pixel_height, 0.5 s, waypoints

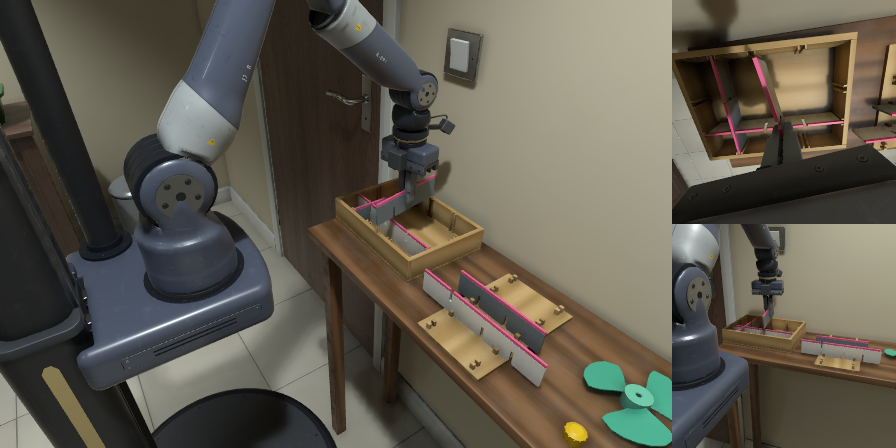R 134 474 793, 1 100 -1, 66 -1 -75, 3. Base. Camera 590, -2 56 83, 100 3 0

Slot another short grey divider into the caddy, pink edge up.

R401189105502522501497 B500500500
